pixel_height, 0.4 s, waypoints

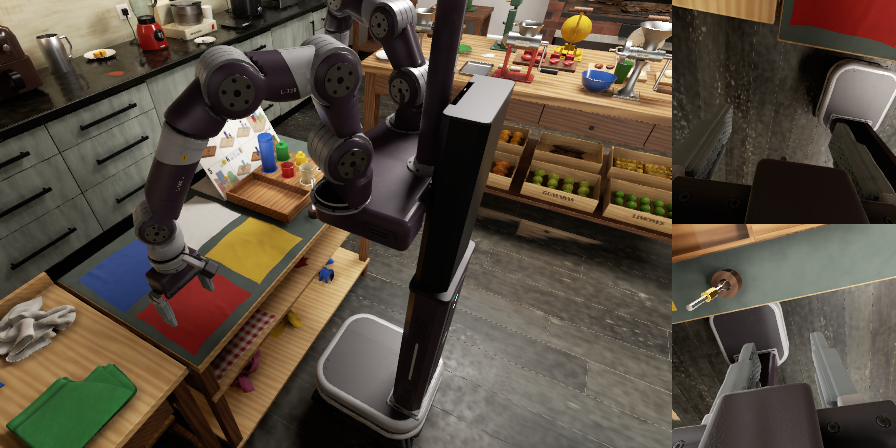R -6 705 1186, -1 100 0, 51 0 86, 50. L -320 653 507, 0 100 0, 51 0 86, 94. Base. Camera 931, -1 66 75, 100 2 0

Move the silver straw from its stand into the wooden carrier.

R337153226500500500500 L189300278500500500500 B534568498
